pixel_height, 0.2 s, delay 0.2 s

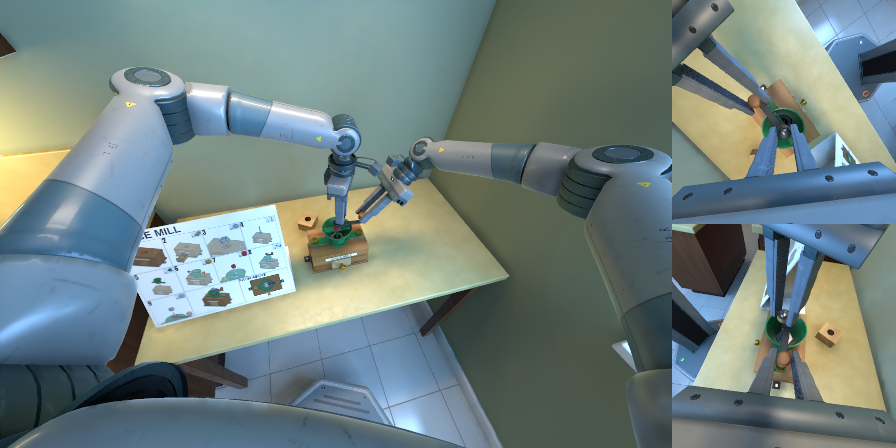R 85 530 501, -62 77 -17, -26 0 97, 27. L 15 502 472, 0 100 -1, -25 -1 -97, 25. Base. Camera 715, 0 75 66, 100 0 0

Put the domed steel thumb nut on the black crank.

R361214185500500500500 L341215210500492500475 B500500500
